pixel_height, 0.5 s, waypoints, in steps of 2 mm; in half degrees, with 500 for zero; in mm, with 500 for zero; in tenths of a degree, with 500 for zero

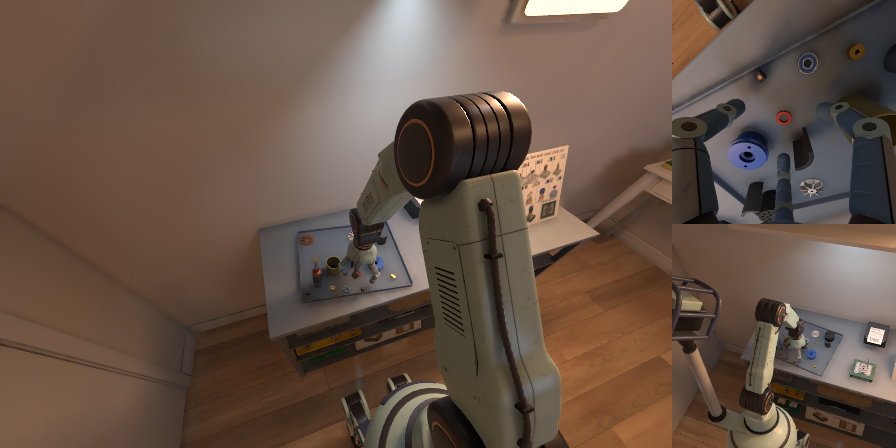R 80 677 400, 1 100 1, -69 0 72, 87, tips 0 -57 147, 42 24 147, -43 24 147. Base. Camera 1515, 0 74 67, 100 0 0

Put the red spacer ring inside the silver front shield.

R358270414500500501458t500520491i480488485m520489485 B500500500
